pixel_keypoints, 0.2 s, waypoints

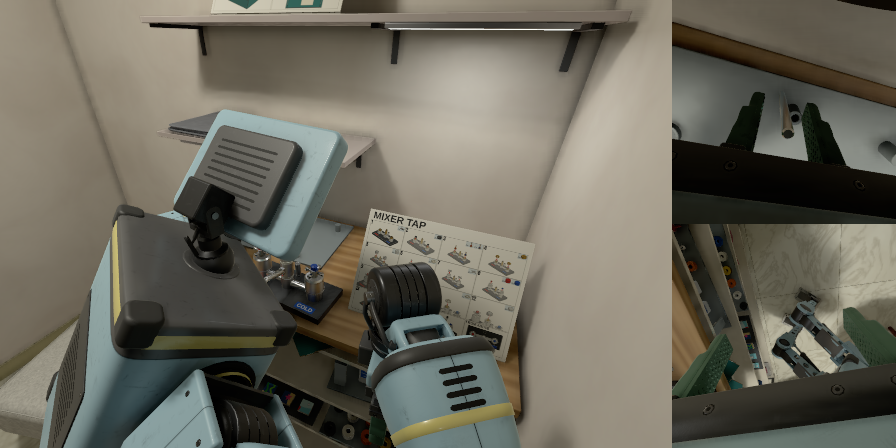R 76 262 483, -2 86 51, -33 47 -82, 110. L -135 -88 1347, 6 75 66, 93 20 -31, 38. Base. Camera 687, 1 -86 -51

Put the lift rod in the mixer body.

R557675500 L464434501474471501462467501 B500500500
